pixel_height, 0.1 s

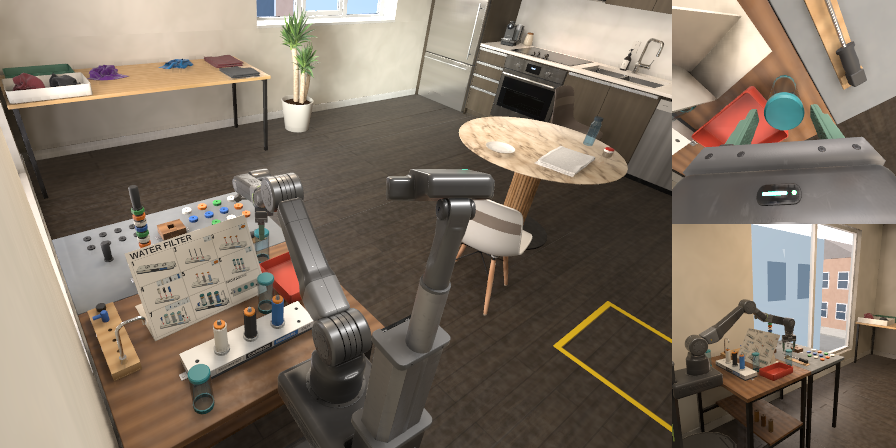R -214 988 1387, 0 100 0, -14 0 99, 75. Base. Camera 1141, 4 56 83, 100 -8 0

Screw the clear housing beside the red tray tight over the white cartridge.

R261232142500500500498
